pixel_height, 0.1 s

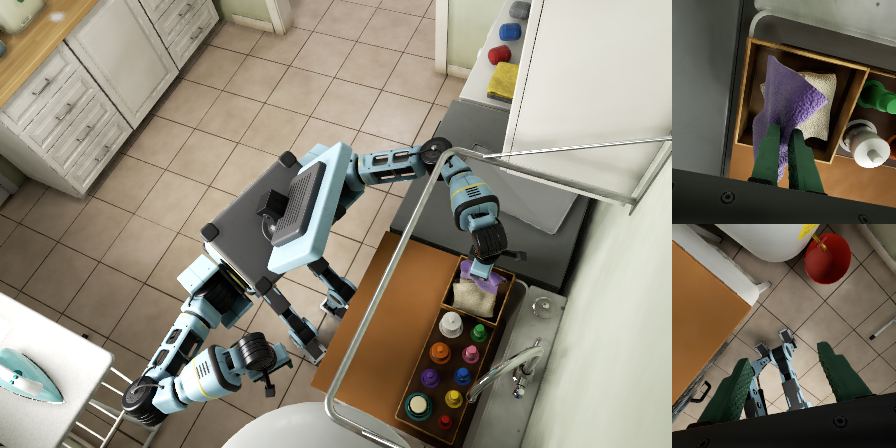R -392 1430 343, 1 100 0, -88 1 -47, 66. L 195 1411 595, 2 100 3, -45 3 -89, 10. Base. Camera 1596, -14 87 48, 99 16 0

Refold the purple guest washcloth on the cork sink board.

R276370166 L479262209497500502497
